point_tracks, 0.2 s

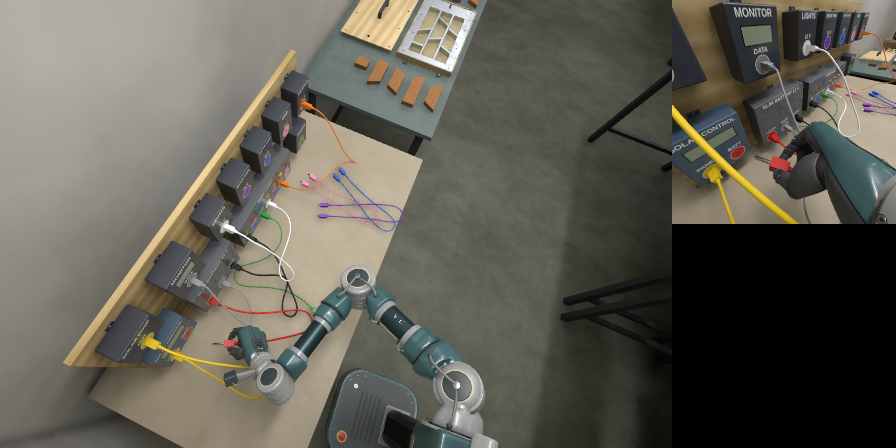R -290 332 939, -69 32 65, -6 -92 39, 2, tips 15 36 123, 15 61 125, 7 45 62, -11 42 56, -22 42 51. Base. Camera 1211, 9 -39 -91
0: (253.3, 338.8, 0.861)
1: (229.9, 347.3, 0.935)
2: (230.4, 338.9, 0.944)
3: (0.015, 0.036, 0.123)
4: (0.015, 0.061, 0.125)
5: (0.007, 0.045, 0.062)
6: (-0.011, 0.042, 0.056)
7: (-0.022, 0.042, 0.051)
base: (0.000, 0.000, 0.000)

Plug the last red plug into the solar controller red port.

0: (243.6, 348.4, 0.886)
1: (221.8, 348.2, 0.967)
2: (224.1, 340.9, 0.975)
3: (0.021, 0.073, 0.102)
4: (0.024, 0.022, 0.103)
6: (-0.011, 0.043, 0.056)
